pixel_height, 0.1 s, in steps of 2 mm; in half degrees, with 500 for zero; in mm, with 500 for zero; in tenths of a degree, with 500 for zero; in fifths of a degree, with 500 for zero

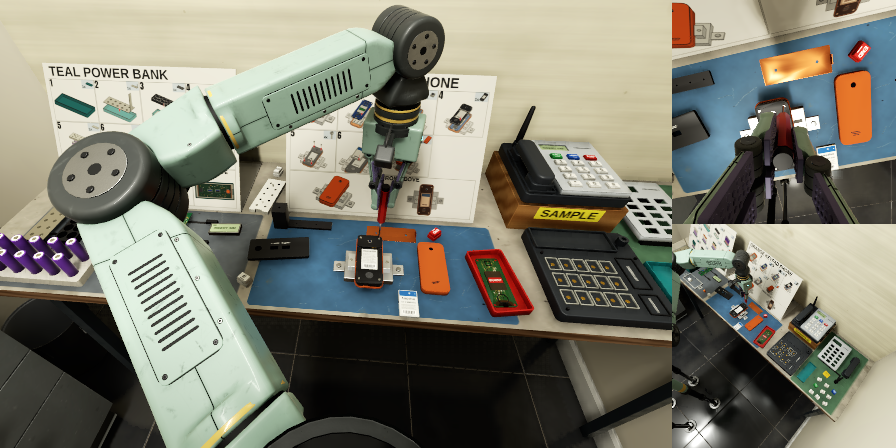R 86 374 440, 0 100 0, 95 0 -30, 13. Base. Head 4 45. Camera 1319, 0 71 70, 100 0 0

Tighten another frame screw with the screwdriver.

R384194474500487500487 B500500500
